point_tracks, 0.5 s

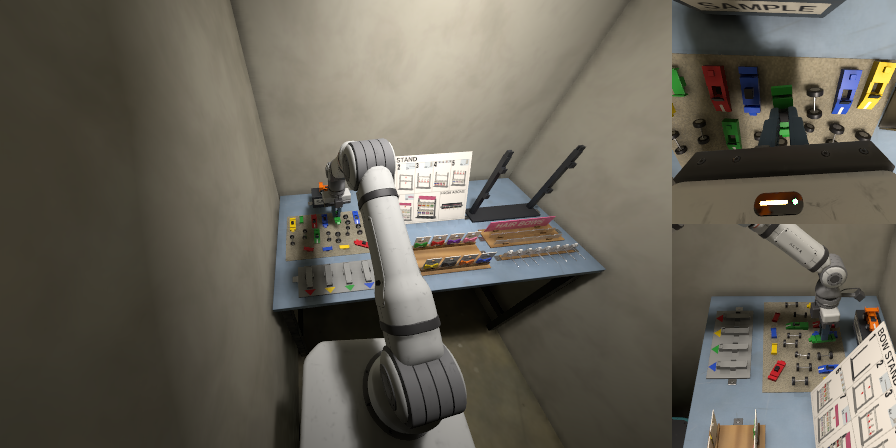R 2 -44 992, 0 68 74, 97 -17 16, 11. Base. Head -3 48. Camera 1563, 0 -67 -74
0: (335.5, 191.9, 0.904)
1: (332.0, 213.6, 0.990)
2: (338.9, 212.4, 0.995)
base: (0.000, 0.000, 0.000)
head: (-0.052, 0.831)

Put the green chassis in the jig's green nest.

0: (342.0, 215.8, 0.802)
1: (338.8, 237.6, 0.888)
2: (343.8, 236.9, 0.891)
